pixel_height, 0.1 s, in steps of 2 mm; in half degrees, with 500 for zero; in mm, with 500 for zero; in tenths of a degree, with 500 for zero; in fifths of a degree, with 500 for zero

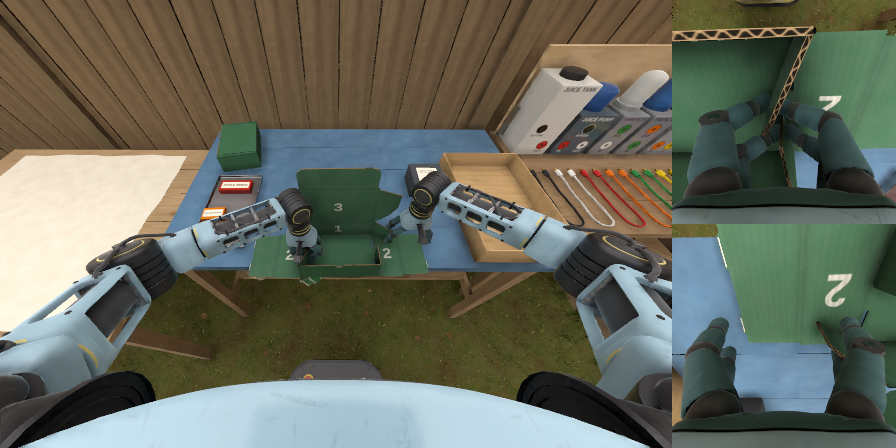R 225 600 386, 1 100 6, -100 1 1, 112, tips 19 -66 131, 19 66 131, -19 65 131, -19 -66 131. L -94 621 338, 1 100 1, -100 1 2, 0, tips 18 -6 122, 19 -19 129, -19 -6 126, -19 7 125. Base. Head 0 54. Camera 1444, 0 81 58, 100 0 0

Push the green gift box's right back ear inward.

R401244422499499500500t500500499i500500500m500501499r500500500 L305252407499500501500t500482484i500523491m500514492r500485492 B500500500 E500500
